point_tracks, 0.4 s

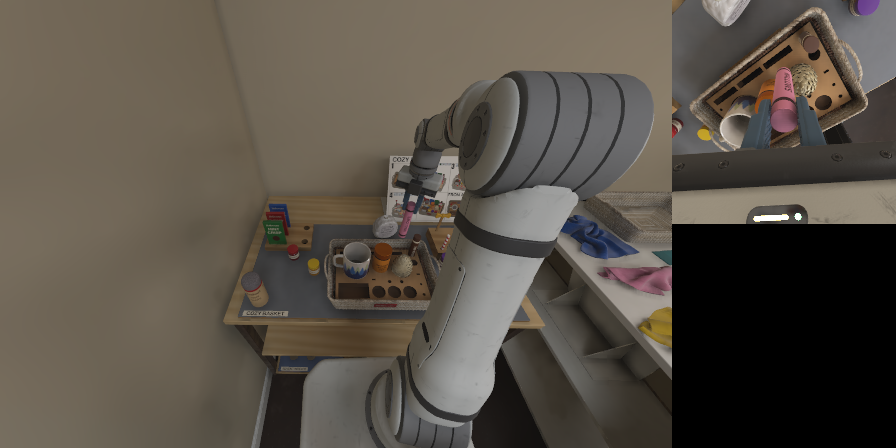R 229 -51 688, 0 71 70, 86 36 -37, 24. Base. Camera 748, 0 -71 -70
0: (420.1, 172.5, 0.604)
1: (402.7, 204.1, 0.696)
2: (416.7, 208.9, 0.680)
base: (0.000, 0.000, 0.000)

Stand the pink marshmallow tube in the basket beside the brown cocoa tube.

0: (444.1, 182.3, 0.592)
1: (427.4, 214.7, 0.679)
2: (434.2, 217.0, 0.672)
